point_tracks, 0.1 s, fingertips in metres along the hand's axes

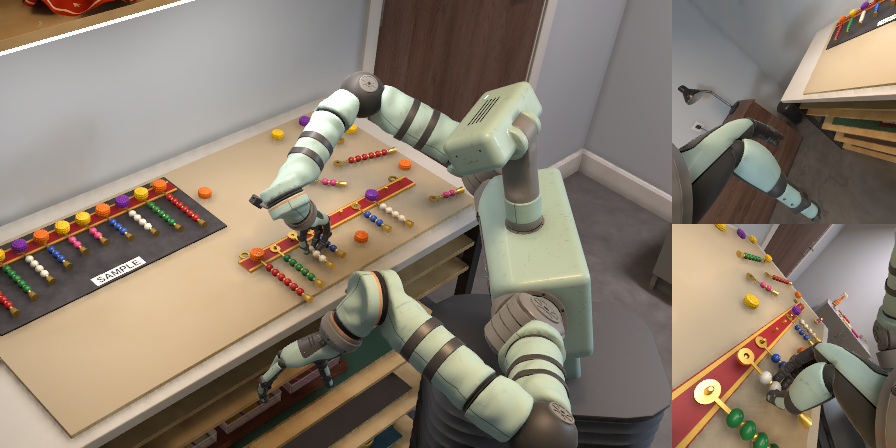R -49 47 1886, -8 79 61, 70 -39 60, 10, tips 14 27 104, 18 50 105, 4 50 105. L -58 242 1392, -9 79 61, 96 -9 26, 81, tips 13 10 103, 18 -89 104, 3 -90 105. Base. Camera 1227, 9 -79 -61
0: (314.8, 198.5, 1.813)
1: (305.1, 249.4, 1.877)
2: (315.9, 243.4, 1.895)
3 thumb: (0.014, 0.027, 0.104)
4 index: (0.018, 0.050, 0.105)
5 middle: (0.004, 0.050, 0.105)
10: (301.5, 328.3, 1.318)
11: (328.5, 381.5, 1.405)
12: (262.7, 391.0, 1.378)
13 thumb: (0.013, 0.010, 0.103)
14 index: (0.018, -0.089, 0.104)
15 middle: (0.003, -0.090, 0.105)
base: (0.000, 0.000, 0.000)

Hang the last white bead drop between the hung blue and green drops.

0: (314.4, 199.5, 1.814)
1: (306.6, 249.3, 1.881)
2: (313.7, 245.3, 1.893)
3 thumb: (0.015, 0.043, 0.099)
4 index: (0.018, 0.040, 0.102)
5 middle: (0.004, 0.044, 0.103)
10: (301.2, 328.4, 1.318)
11: (328.3, 381.6, 1.405)
12: (262.5, 391.2, 1.378)
